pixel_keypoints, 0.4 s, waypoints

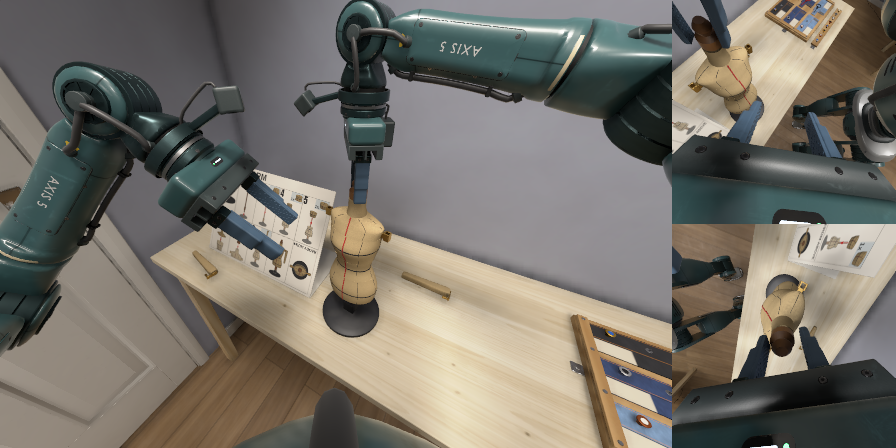R 39 -61 406, 0 80 60, -3 -60 80, 42. L -74 9 309, 70 61 37, -11 61 -78, 61. Base. Camera 559, 0 -80 -60

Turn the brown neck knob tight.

R526335500536455524507439478 L361413501433541500452482500 B500500500
